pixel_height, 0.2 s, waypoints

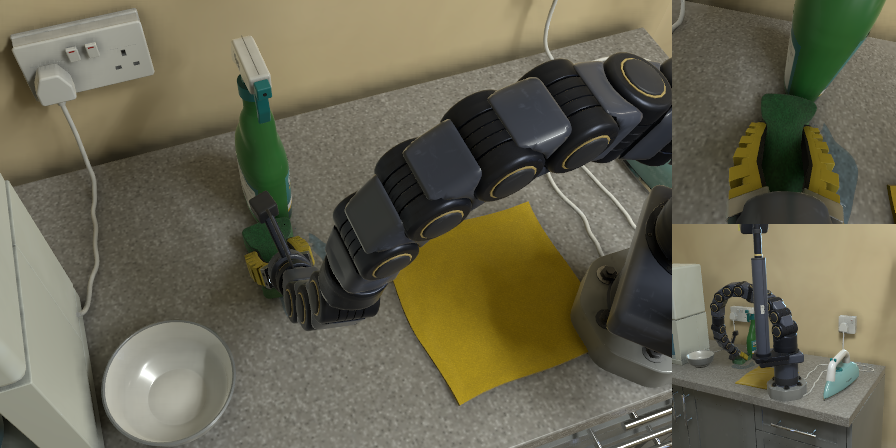R -73 777 470, -30 65 70, 92 -1 40, 35. Camera 801, 0 83 55, 100 0 0

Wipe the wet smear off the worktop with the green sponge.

R255285023500499500495
